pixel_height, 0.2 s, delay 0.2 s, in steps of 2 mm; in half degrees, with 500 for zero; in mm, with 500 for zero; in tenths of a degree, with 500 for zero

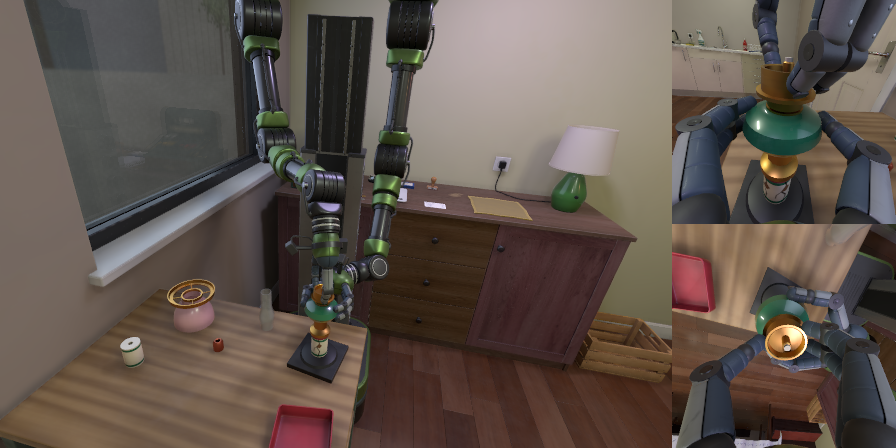R -4 448 629, -2 100 7, -20 -7 98, 39, tips 0 -28 145, 12 27 147, -12 30 147. L -4 499 632, -33 0 -94, -94 -1 33, 67, tips 0 44 145, 12 -37 146, -12 -43 146. Base. Camera 1420, 2 41 91, 100 -6 0

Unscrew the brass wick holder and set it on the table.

R322288486500592500517t500489501i500509500m500507500 L321307460500500499485t500458488i500526493m500534492 B500500500
